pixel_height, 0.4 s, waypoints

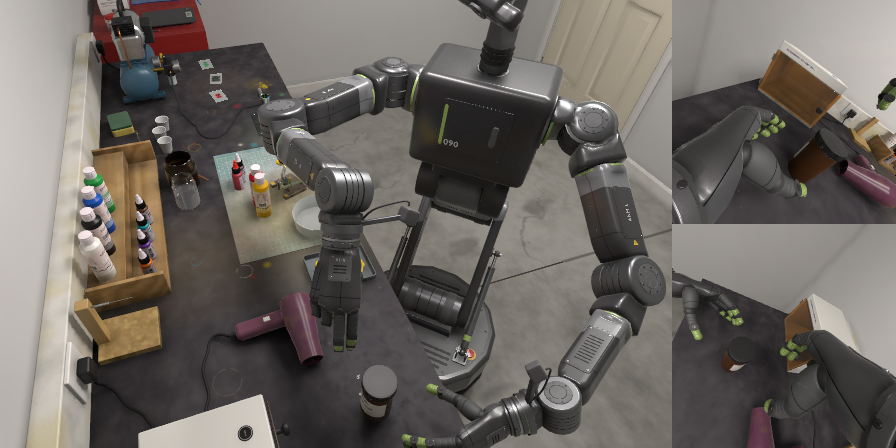R 25 651 410, 0 100 -1, -8 -1 -100, 71, tips 15 4 124, 24 89 125, 7 90 126, -10 40 66, -21 39 60. L 157 784 308, -82 34 46, 50 3 87, 90, tips 15 5 124, 21 -99 125, 4 -99 125, -13 -99 122, -28 -99 105. Camera 856, 1 72 70, 100 -1 0

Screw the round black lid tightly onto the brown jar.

R343319207501500500501t500500500i500500500r500500500l500500500 L434419080500500500500t500499500i500500500m500500500r500501500l500500500
